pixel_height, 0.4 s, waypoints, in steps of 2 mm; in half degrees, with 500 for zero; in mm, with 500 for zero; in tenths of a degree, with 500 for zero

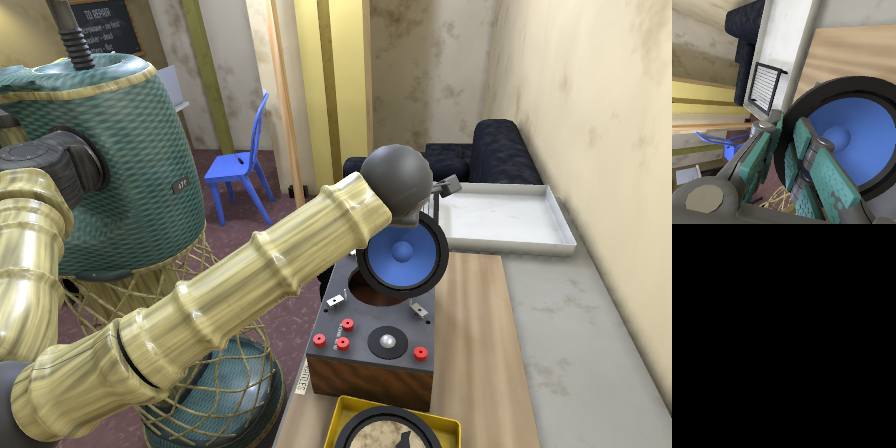R 91 362 568, 17 65 74, -15 76 -63, 15. Base. Camera 1551, -5 56 83, 100 8 0

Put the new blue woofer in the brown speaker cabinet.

R380205592500499500485 B500500500
